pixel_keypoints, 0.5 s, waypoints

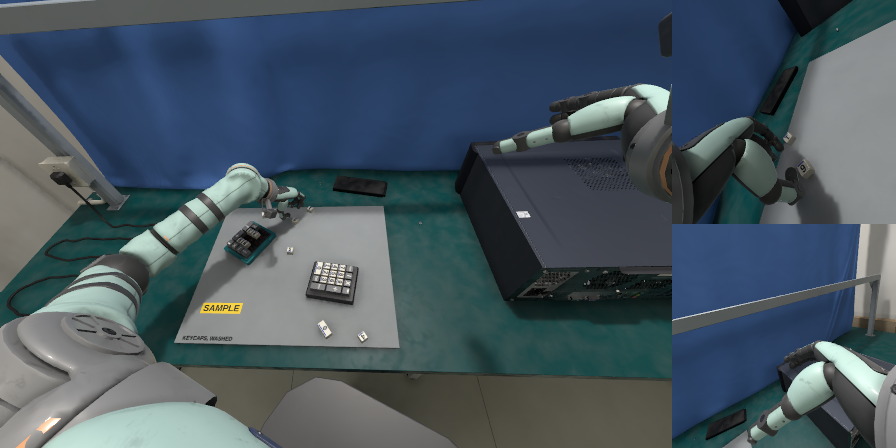R 208 -101 265, -41 -17 89, 82 -49 29, 81, tips 13 -10 103, 18 89 104, 3 90 105. L -124 -33 743, 7 64 77, -66 61 -45, 16, tips 14 -19 90, 14 -60 92, 6 -37 62. Base. Camera 594, -6 -63 -77

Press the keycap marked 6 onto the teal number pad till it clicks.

R886307498667384498723329499i500500500m500500500 L449444521455492522462485516t500498500i500502500m500500499 B500500500
